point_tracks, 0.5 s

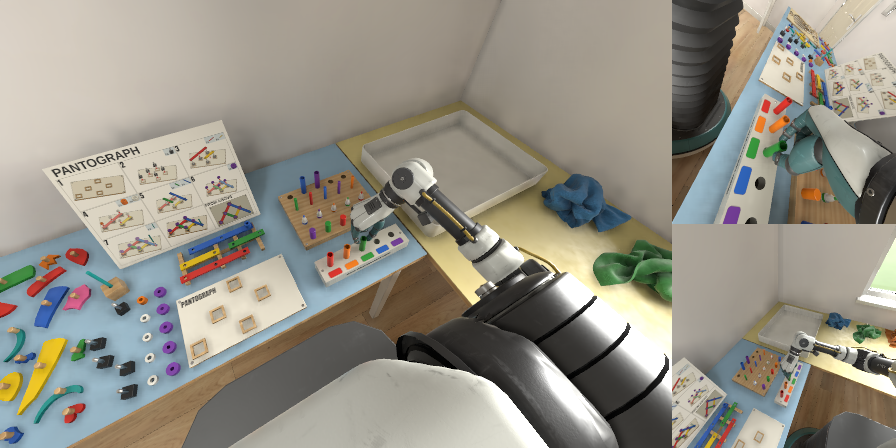R 76 40 721, -4 59 81, -95 23 -21, 7, tips 15 32 125, 16 63 126, 6 44 67, -10 42 59, -22 41 53. Base. Head -29 54. Camera 702, 1 -57 -82
0: (369.0, 210.2, 0.624)
1: (367.3, 236.4, 0.724)
2: (358.3, 238.8, 0.718)
3: (0.015, 0.032, 0.125)
4: (0.016, 0.063, 0.126)
5: (0.006, 0.044, 0.067)
6: (-0.010, 0.042, 0.059)
7: (-0.022, 0.041, 0.053)
base: (0.000, 0.000, 0.000)
head: (-0.503, 0.934)

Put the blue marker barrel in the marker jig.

0: (362.9, 185.9, 0.588)
1: (363.4, 217.6, 0.687)
2: (350.7, 218.2, 0.684)
3: (0.015, 0.027, 0.125)
4: (0.016, 0.068, 0.126)
5: (0.006, 0.044, 0.070)
6: (-0.010, 0.039, 0.064)
7: (-0.021, 0.039, 0.058)
head: (-0.503, 0.932)
